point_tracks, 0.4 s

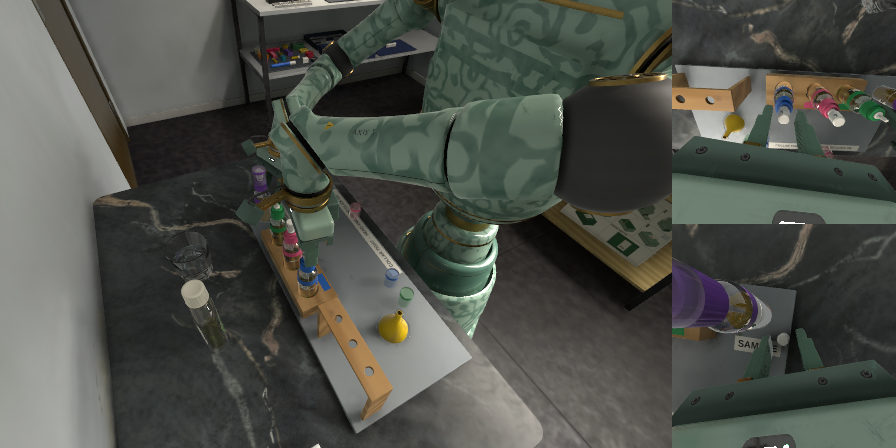R -164 -66 831, -30 82 48, -75 -51 41, 35. L -48 44 558, -6 67 74, -32 -71 62, 32. Base. Camera 607, 6 -67 -74
0: (279.8, 152.2, 0.773)
1: (276.9, 202.0, 0.820)
2: (262.2, 191.5, 0.842)
10: (306.0, 197.3, 0.470)
11: (302.5, 237.8, 0.574)
12: (310.8, 261.3, 0.542)
base: (0.000, 0.000, 0.000)

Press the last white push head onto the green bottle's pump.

0: (279.7, 152.7, 0.773)
1: (273.1, 199.8, 0.825)
2: (265.6, 194.5, 0.837)
10: (305.9, 197.4, 0.469)
11: (302.4, 238.0, 0.574)
12: (310.7, 261.5, 0.542)
